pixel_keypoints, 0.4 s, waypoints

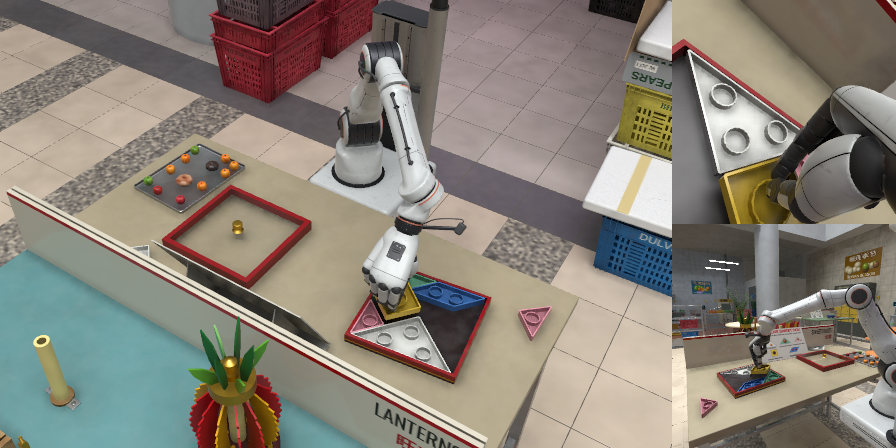R 140 190 1746, -3 68 73, -48 63 -61, 0, tips 22 57 176, 24 74 177, 9 64 89, -15 61 79, -31 59 72. Base. Camera 1348, 2 -75 -66

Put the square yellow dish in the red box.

R562578498558616502554628499t501512496i502489496m500499500r500500500l501500500 B500500500
